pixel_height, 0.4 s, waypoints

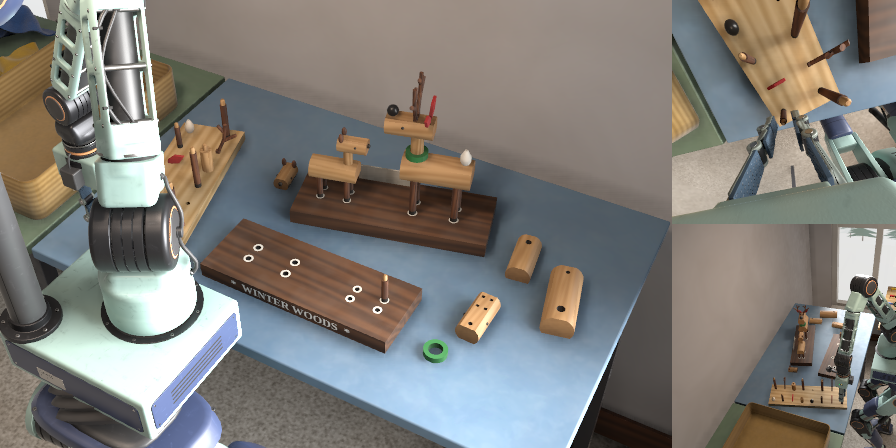R -441 1120 1212, 0 100 0, 86 0 -50, 28. Base. Camera 1208, -1 68 73, 100 2 0

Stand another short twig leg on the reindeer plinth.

R106236062500500500500 B500500500
